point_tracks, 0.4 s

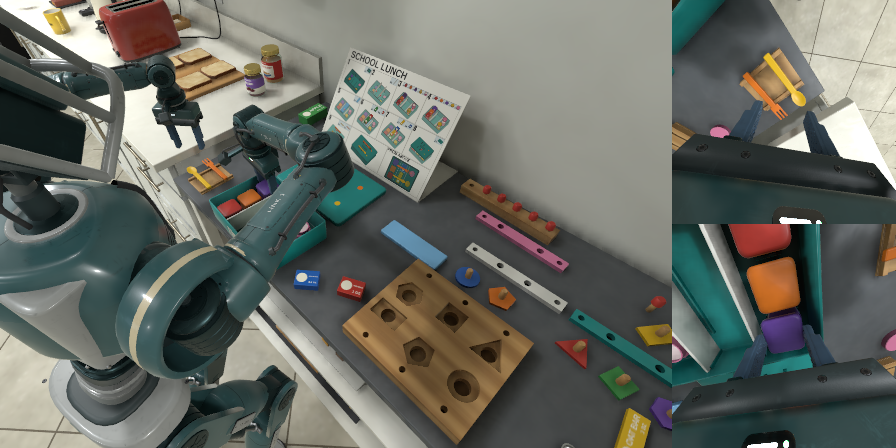R -189 -112 1007, 4 58 81, -64 -61 47, 52. L -414 -227 1038, 3 67 74, -99 -8 11, 58. Base. Camera 730, -3 -67 -74
0: (257.1, 149.6, 0.909)
1: (273.6, 189.6, 0.990)
2: (259.1, 175.0, 1.023)
10: (173.5, 104.2, 0.949)
11: (175.7, 142.0, 1.042)
12: (201.8, 143.6, 1.033)
base: (0.000, 0.000, 0.000)

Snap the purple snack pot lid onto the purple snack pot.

0: (257.8, 150.8, 0.915)
1: (273.2, 189.6, 0.997)
2: (260.6, 176.8, 1.027)
10: (173.5, 104.2, 0.949)
11: (175.6, 142.0, 1.043)
12: (201.7, 143.5, 1.034)
